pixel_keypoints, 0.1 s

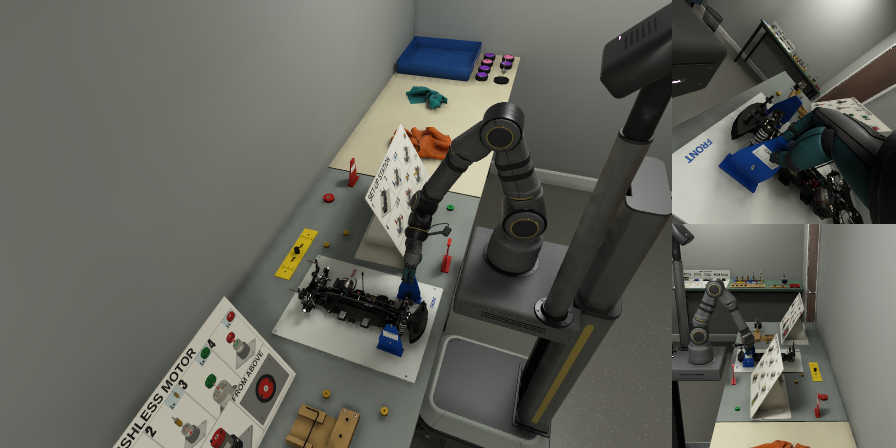R 209 156 1239, -3 84 54, -40 48 -78, 2, tips 12 31 104, 18 46 106, 3 46 105. Base. Camera 1066, -6 -73 -68

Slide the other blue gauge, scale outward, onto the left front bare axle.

R578529500574577503572585497t500499500i499502500m500502500 B500500500
